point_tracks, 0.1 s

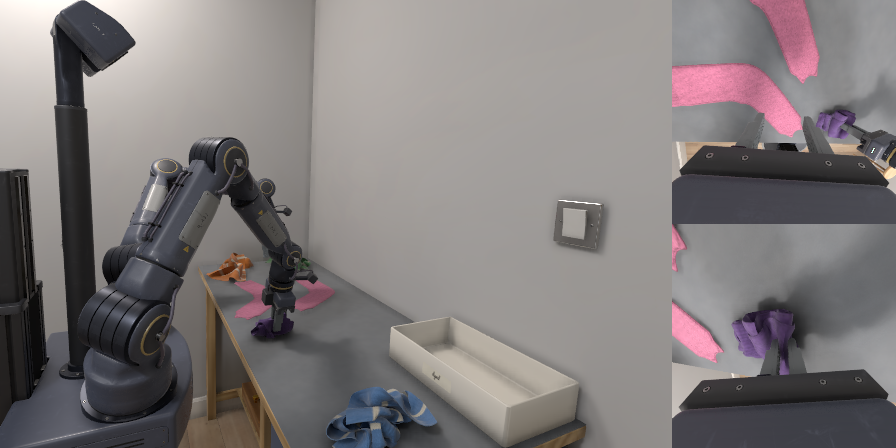R -167 279 1068, -17 92 35, 46 39 -80, 11. L -226 102 1324, 10 99 -7, 55 -12 -83, 55. Base. Camera 1231, 4 -99 -14
0: (279.7, 286.2, 1.026)
1: (272.9, 320.3, 1.081)
2: (276.7, 326.9, 1.056)
10: (265.9, 218.0, 1.333)
11: (273.7, 252.0, 1.293)
12: (264.7, 253.2, 1.355)
base: (0.000, 0.000, 0.000)

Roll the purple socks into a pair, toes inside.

0: (283.4, 289.5, 0.995)
1: (276.6, 325.2, 1.047)
2: (279.9, 330.9, 1.026)
10: (265.8, 218.0, 1.333)
11: (273.6, 252.0, 1.293)
12: (264.7, 253.2, 1.355)
